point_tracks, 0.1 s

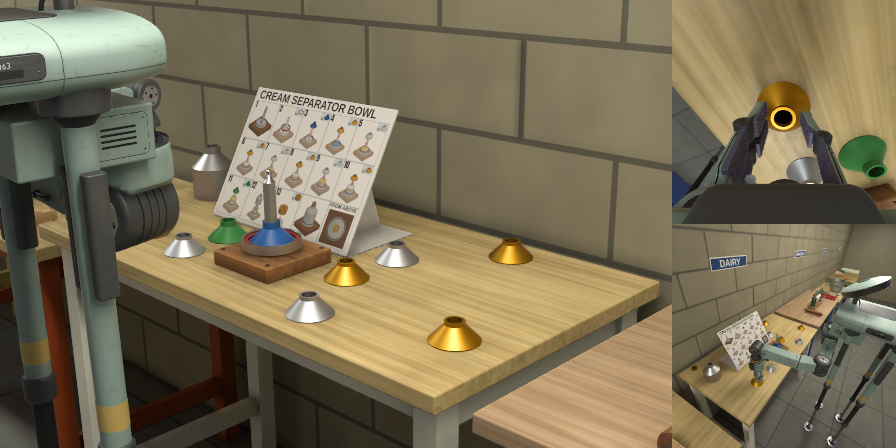R -391 -26 2071, 2 95 31, 95 -12 29, 43. Base. Camera 645, -3 -95 -31
0: (142.7, 154.8, 2.035)
1: (132.3, 212.5, 2.062)
2: (162.5, 209.1, 2.080)
base: (0.000, 0.000, 0.000)

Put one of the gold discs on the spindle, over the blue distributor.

0: (142.7, 154.8, 2.034)
1: (137.9, 211.8, 2.065)
2: (157.0, 209.7, 2.077)
